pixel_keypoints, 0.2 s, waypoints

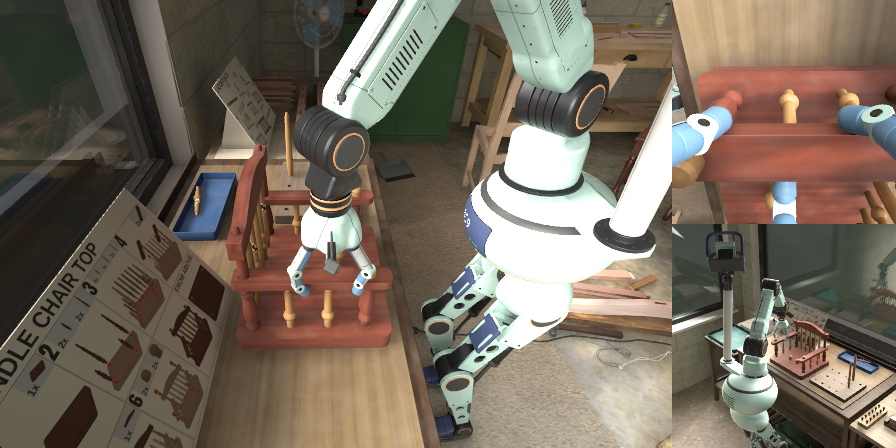R -8 89 639, -1 77 64, -88 -31 37, 67, tips 0 -49 146, 43 24 146, -22 13 148. Base. Camera 633, 1 -79 -61

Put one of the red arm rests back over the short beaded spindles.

R494497502513590506476567498t500504500i491502499m519490491 B500500500
